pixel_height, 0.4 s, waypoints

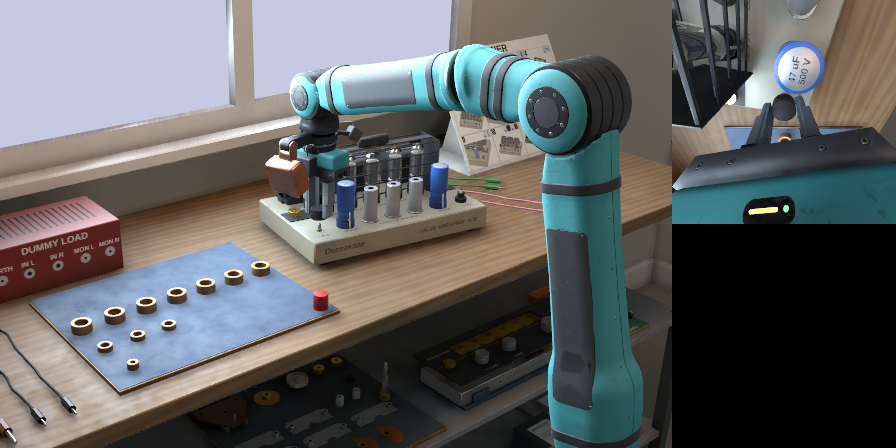R -27 661 1604, 0 100 0, 79 0 -62, 31. Camera 762, 0 40 92, 100 -1 0

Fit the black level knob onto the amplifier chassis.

R319217082500500500490
